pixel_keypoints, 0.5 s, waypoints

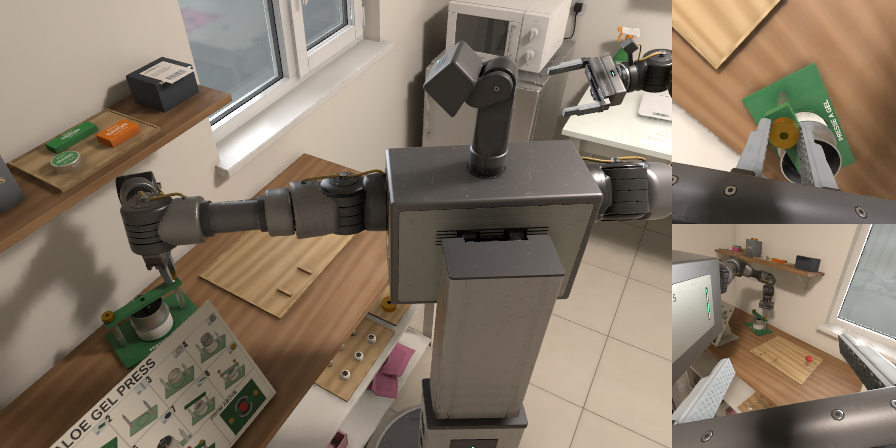R 513 -304 1188, -98 18 13, -11 -89 44, 110. L -447 133 1400, 7 74 67, 3 67 -74, 29. Base. Camera 1156, -7 -74 -66

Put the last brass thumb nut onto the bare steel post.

R777283500 L323528507331583510340568503 B500500500
